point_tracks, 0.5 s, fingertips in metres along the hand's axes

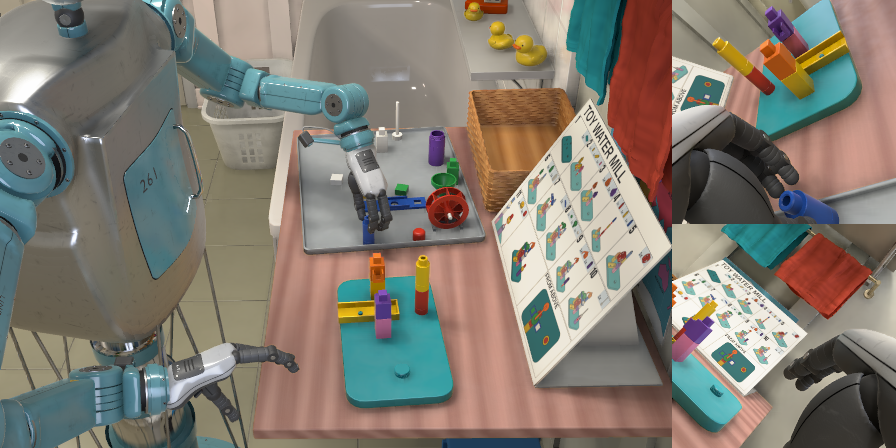R -107 229 1103, 67 47 58, 69 -69 -24, 96, tips 15 -12 123, 21 106 124, 4 106 125. L 60 -7 1477, 4 81 59, -47 -51 73, 29, tips 16 -25 124, 21 -69 125, 4 -69 125. Base. Camera 930, -4 -81 -59
0: (192.4, 355.0, 1.033)
1: (231.4, 413.1, 1.116)
2: (286.6, 360.2, 1.089)
3 thumb: (0.015, -0.012, 0.123)
4 index: (0.021, 0.106, 0.124)
5 middle: (0.004, 0.106, 0.125)
10: (365.9, 164.7, 1.406)
11: (360.8, 212.8, 1.495)
12: (373.7, 225.8, 1.459)
13 thumb: (0.016, -0.025, 0.124)
14 index: (0.021, -0.069, 0.125)
15 middle: (0.004, -0.069, 0.125)
base: (0.000, 0.000, 0.000)

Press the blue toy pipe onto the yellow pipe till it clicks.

10: (365.9, 170.3, 1.413)
11: (361.5, 218.5, 1.499)
12: (373.0, 230.1, 1.468)
13 thumb: (0.016, -0.030, 0.124)
14 index: (0.021, -0.066, 0.125)
15 middle: (0.004, -0.065, 0.125)
